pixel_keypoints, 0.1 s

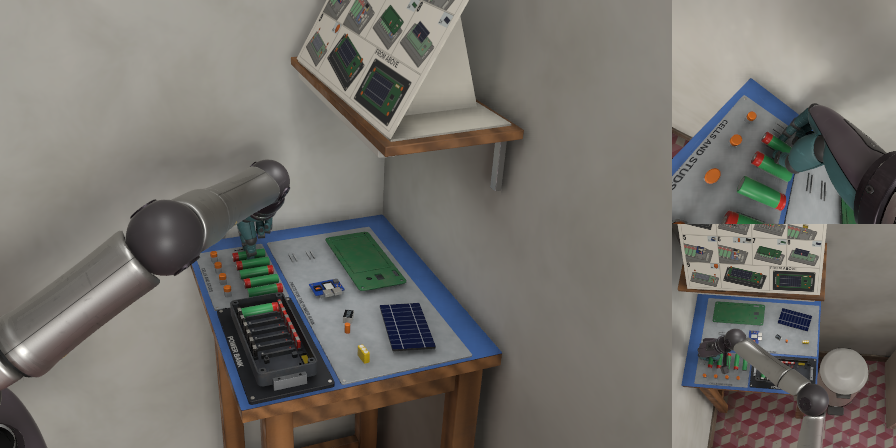R -172 56 1516, -1 87 49, -33 -47 82, 6, tips 15 31 125, 15 61 126, 6 43 74, -10 40 66, -22 39 60. Base. Camera 771, 0 -89 -47

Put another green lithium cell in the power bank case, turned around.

R410461500414545502411537499t501510497i502490496m500500497r500500497l500500497 B500500500
